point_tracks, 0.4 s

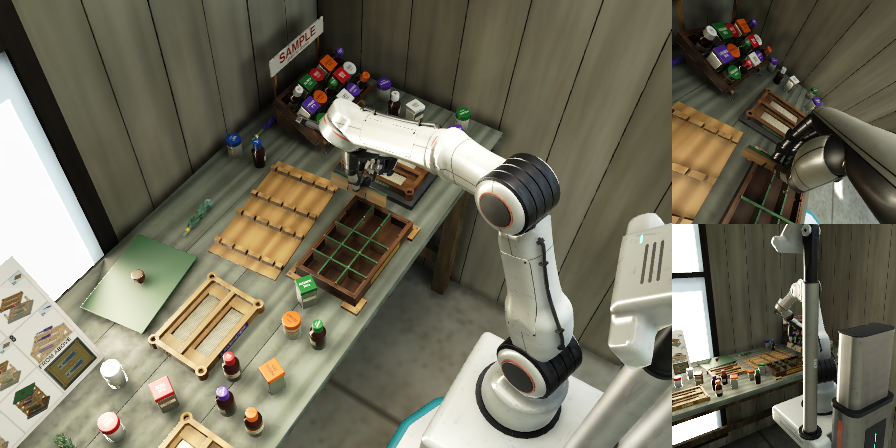R 55 -100 1545, -8 70 71, 57 -55 61, 0, tips 21 57 176, 34 75 178, 8 77 177, -15 61 79, -31 59 72. Base. Camera 1288, -1 -62 -78
0: (363.9, 141.2, 1.459)
1: (355.8, 183.2, 1.539)
2: (360.4, 178.8, 1.551)
3: (0.021, 0.057, 0.176)
4: (0.034, 0.075, 0.178)
5: (0.008, 0.077, 0.177)
6: (-0.015, 0.061, 0.079)
7: (-0.031, 0.059, 0.072)
base: (0.000, 0.000, 0.000)

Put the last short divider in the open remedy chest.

0: (381.2, 163.0, 1.472)
1: (370.9, 205.0, 1.547)
2: (375.6, 201.0, 1.559)
3: (0.025, 0.086, 0.164)
4: (0.030, 0.059, 0.172)
5: (0.007, 0.064, 0.171)
6: (-0.015, 0.062, 0.079)
7: (-0.030, 0.059, 0.072)
